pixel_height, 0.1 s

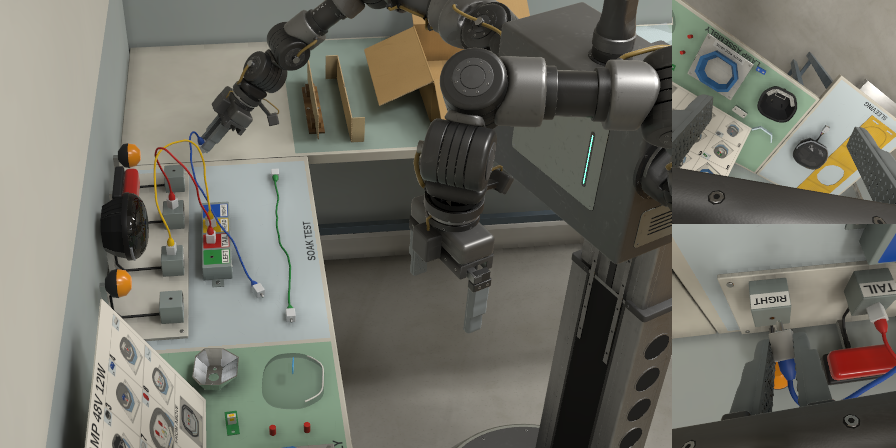R -276 1270 1901, -64 75 -19, 30 1 -95, 17. L 143 859 952, 0 100 0, 49 0 -87, 110. Base. Camera 1397, 1 62 79, 100 -1 0

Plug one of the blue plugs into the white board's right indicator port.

R193147116494529528483 L444292538 B500500500
